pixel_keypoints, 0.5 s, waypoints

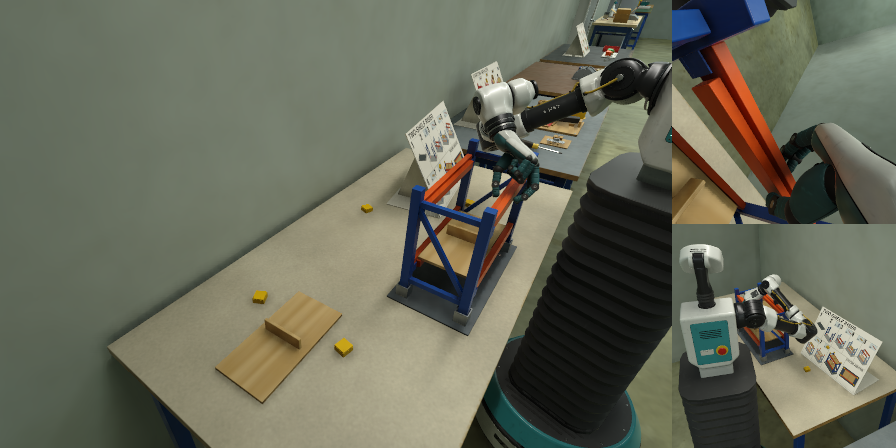R 391 -67 857, -33 94 8, 82 33 -47, 31, tips 15 24 124, 24 69 125, 6 69 125, -10 43 56, -22 42 51. Base. Camera 679, 0 -83 -56

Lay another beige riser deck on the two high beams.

R685350475655424475676432477t500505499i500499500m500498500r500498509l501497508 B500500500
